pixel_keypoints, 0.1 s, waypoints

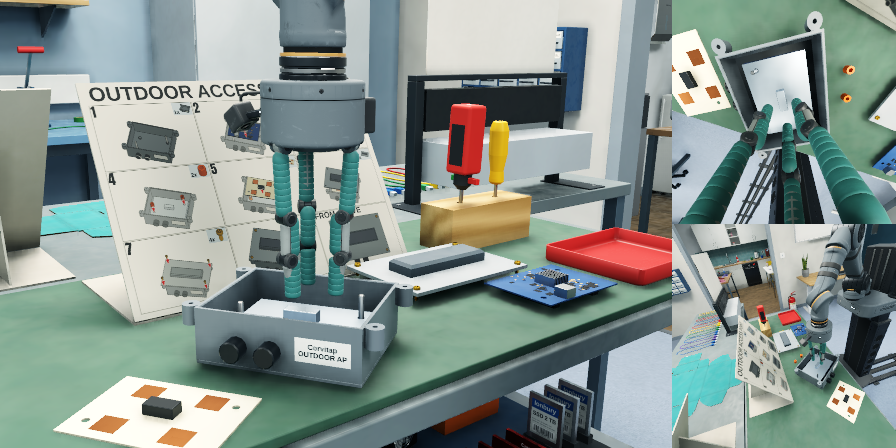R -24 55 713, -1 97 23, -21 -23 95, 34. Camera 314, 1 -97 -24

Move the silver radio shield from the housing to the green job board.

R475444510479630510470603509
